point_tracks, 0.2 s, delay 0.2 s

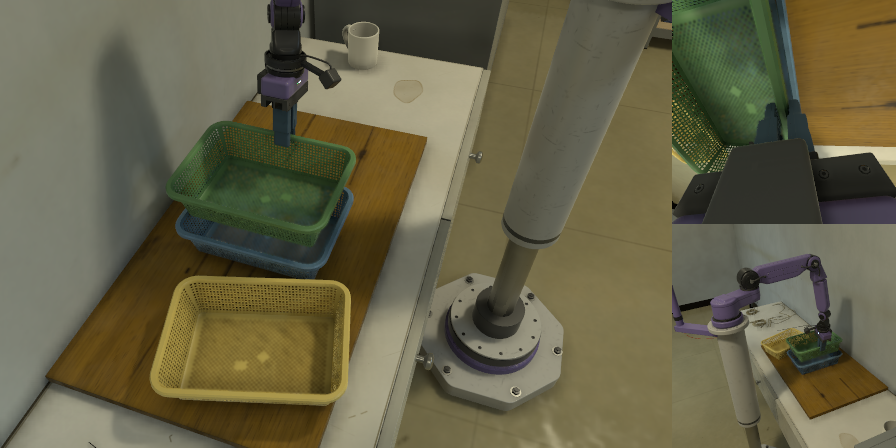R -92 -158 1014, -6 80 59, 32 -55 77, 13. Camera 833, -1 -67 -75
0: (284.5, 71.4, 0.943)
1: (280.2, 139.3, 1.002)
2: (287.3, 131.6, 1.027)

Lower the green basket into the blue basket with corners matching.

0: (282.9, 72.9, 0.940)
1: (279.1, 140.6, 0.999)
2: (285.3, 133.9, 1.022)
